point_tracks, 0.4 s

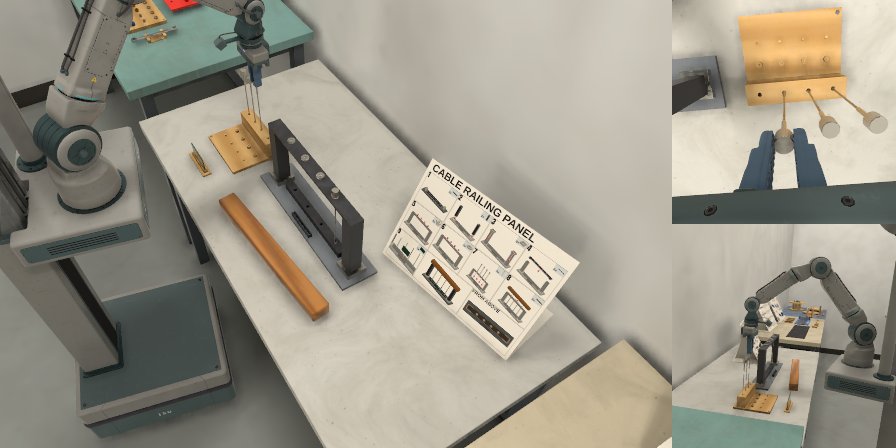R -231 -416 1594, -1 63 78, -52 -67 53, 16. Base. Camera 1220, 0 -63 -77
0: (250.5, 42.3, 1.500)
1: (257.7, 82.4, 1.584)
2: (252.1, 75.7, 1.603)
base: (0.000, 0.000, 0.000)

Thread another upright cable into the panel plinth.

0: (252.6, 11.7, 1.409)
1: (260.1, 54.7, 1.496)
2: (254.2, 50.3, 1.509)
